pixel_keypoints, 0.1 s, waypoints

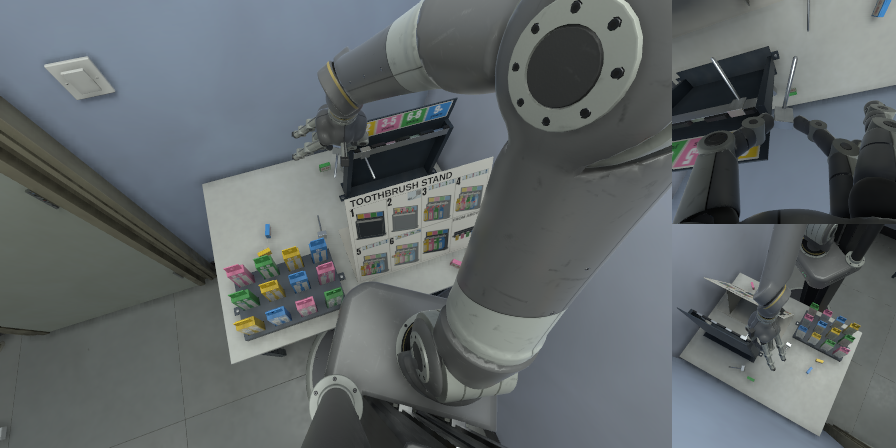R 5 -208 764, -5 11 99, -100 1 -5, 25, tips 0 -25 176, 30 109 169, 0 22 178, -30 109 169. Base. Head 14 64. Camera 881, 0 -43 -90

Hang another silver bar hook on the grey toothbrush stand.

R533334476528368479517370477t500504499i500500500m500494498r500506495 B501500500 E496496
